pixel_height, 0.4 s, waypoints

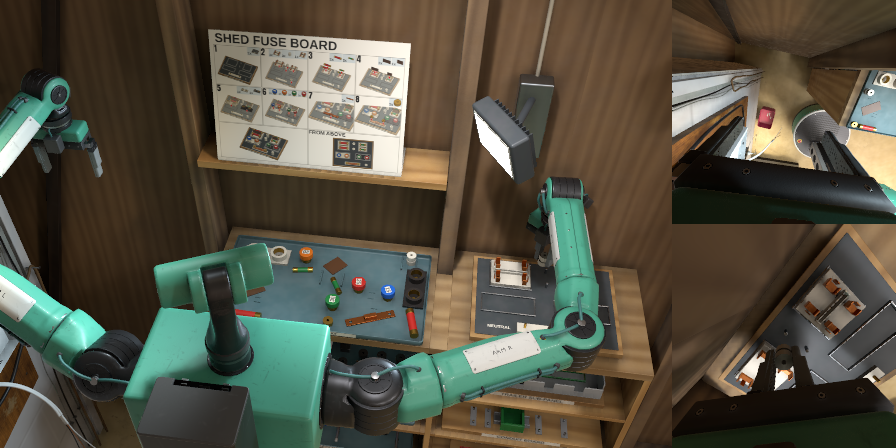R 479 1304 1230, -2 100 0, 66 2 -75, 22. L -606 1045 1277, 0 100 0, 99 0 -15, 110. Base. Camera 1387, -1 69 72, 100 2 0

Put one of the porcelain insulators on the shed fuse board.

R549259068499501498479 L071167342 B500500500
